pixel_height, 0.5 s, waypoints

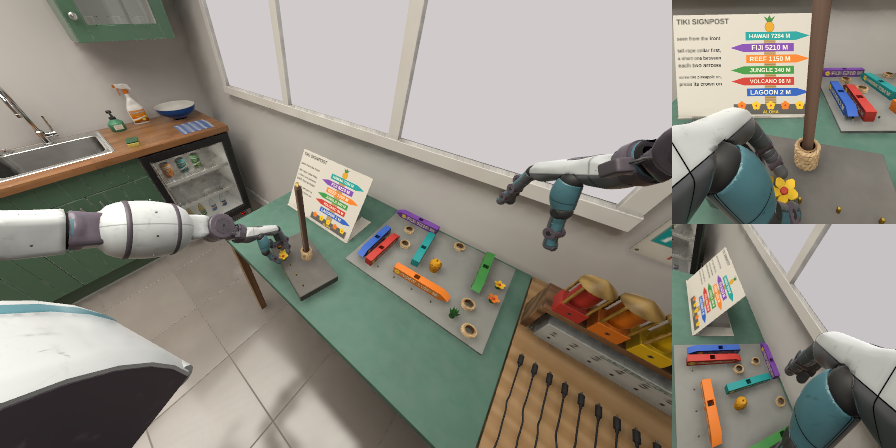R 410 319 362, 1 100 0, -5 0 100, 119, tips 21 -14 152, 30 130 154, 6 130 155. L -203 665 546, 44 87 -22, -45 0 -89, 19, tips 22 -30 153, 23 -83 155, 9 -56 78. Base. Head 22 43. Camera 753, 0 68 73, 100 0 0

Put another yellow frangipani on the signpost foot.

R526217434t500500500i500500500m500500500 L288258070500500499485t501487497i502514497m500500500 B501500500
